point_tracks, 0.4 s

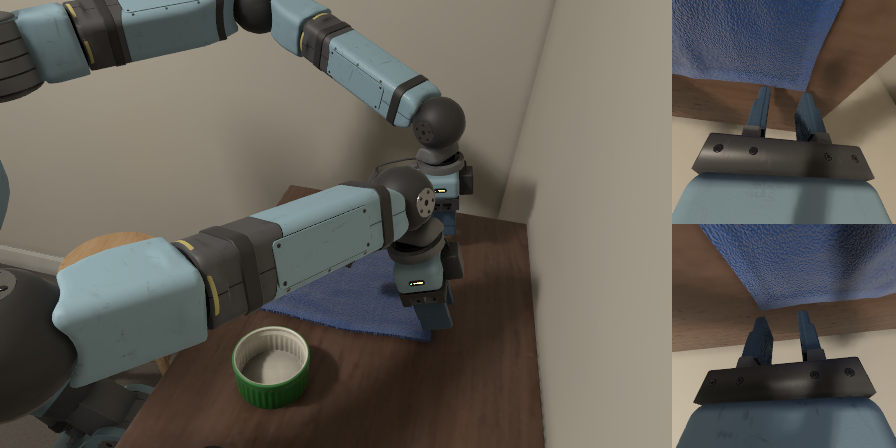R 133 111 653, 33 81 48, 21 -56 80, 33. L 179 -6 824, 16 82 54, 20 -57 80, 33. Camera 510, 3 -81 -58
0: (412.0, 234.8, 0.595)
1: (434.3, 321.9, 0.632)
2: (436.4, 293.7, 0.675)
10: (439.5, 154.8, 0.758)
11: (443.3, 210.8, 0.845)
12: (442.4, 228.8, 0.802)

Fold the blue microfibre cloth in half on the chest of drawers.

0: (416.8, 250.7, 0.609)
1: (436.2, 332.8, 0.650)
2: (437.8, 309.2, 0.685)
10: (440.3, 168.8, 0.771)
11: (444.1, 224.2, 0.854)
12: (443.2, 239.4, 0.818)
